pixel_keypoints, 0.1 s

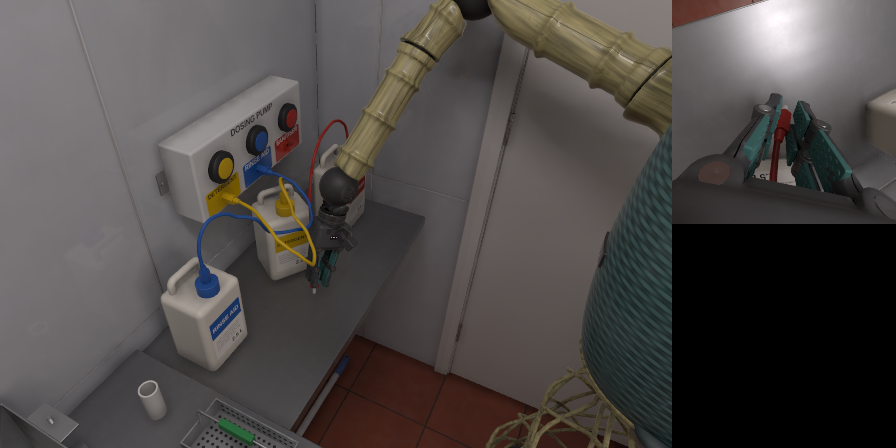R -43 124 1166, -21 89 40, -87 1 -49, 17. Camera 898, 0 -78 -63

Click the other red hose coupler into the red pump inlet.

R505507504495575495487572505
